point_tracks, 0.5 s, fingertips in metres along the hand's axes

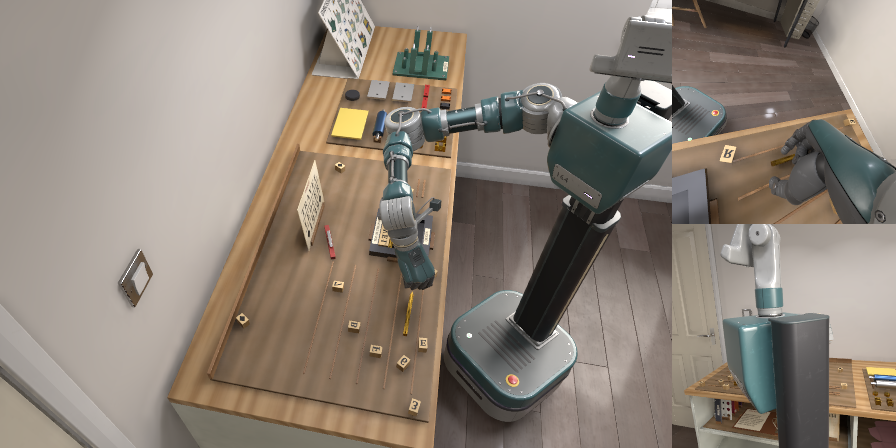R 201 135 1311, -4 44 90, 54 77 -35, 22, tips 15 21 124, 15 73 125, 6 43 74, -10 40 66, -21 39 59. Base. Camera 2030, -2 -66 -75
0: (423.5, 258.2, 1.203)
1: (409.3, 269.3, 1.318)
2: (419.3, 282.7, 1.303)
3 thumb: (0.015, 0.021, 0.124)
4 index: (0.015, 0.073, 0.125)
5 middle: (0.006, 0.043, 0.074)
6 ring: (-0.010, 0.040, 0.066)
7 little: (-0.021, 0.039, 0.059)
base: (0.000, 0.000, 0.000)

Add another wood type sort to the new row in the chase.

0: (425.4, 295.9, 1.145)
1: (418.9, 311.6, 1.255)
2: (421.2, 327.9, 1.230)
3 thumb: (0.015, 0.020, 0.124)
6 ring: (-0.010, 0.040, 0.065)
7 little: (-0.021, 0.039, 0.058)
